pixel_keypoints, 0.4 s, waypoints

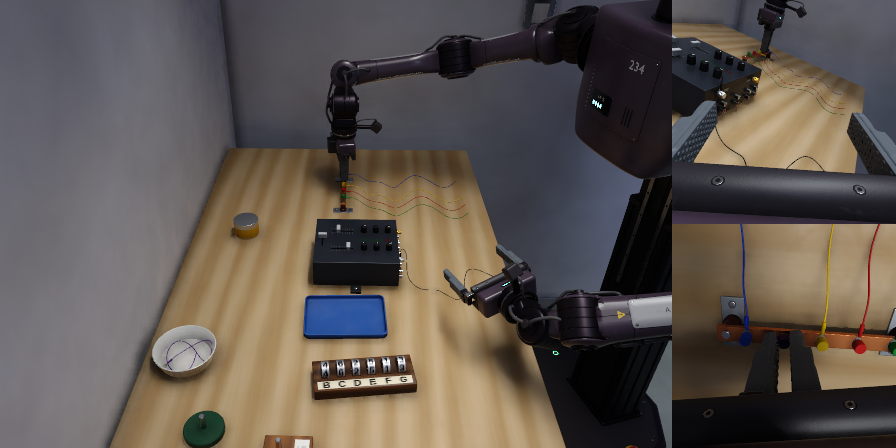R 22 -138 1628, 0 82 57, 13 56 -82, 9. L 277 79 1157, -36 -47 81, 90 -39 17, 110. Base. Camera 1652, 0 -83 -56

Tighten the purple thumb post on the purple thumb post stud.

R507367500510420502504430498 L673609500665538500609578500 B500500500
